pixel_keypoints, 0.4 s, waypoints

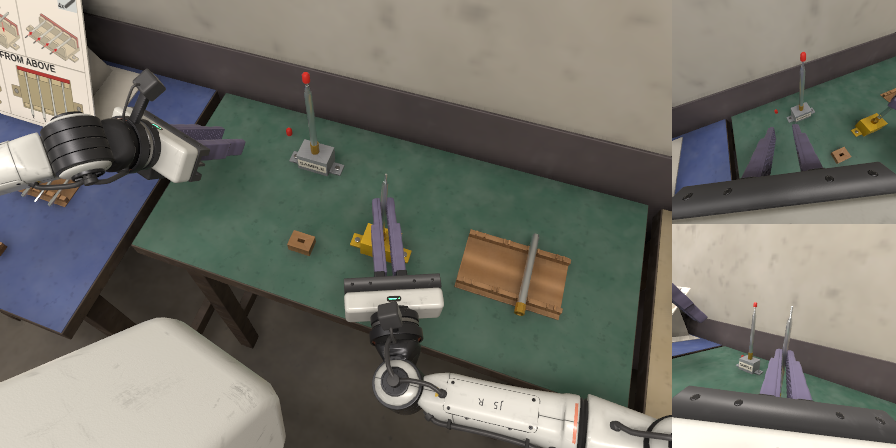R 71 -23 763, -4 -87 48, 100 -6 -2, 9. L -170 -129 792, 44 -17 88, 81 50 -31, 32. Camera 797, -4 -48 -87

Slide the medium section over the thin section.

R553587500528477500565474499 L334378500
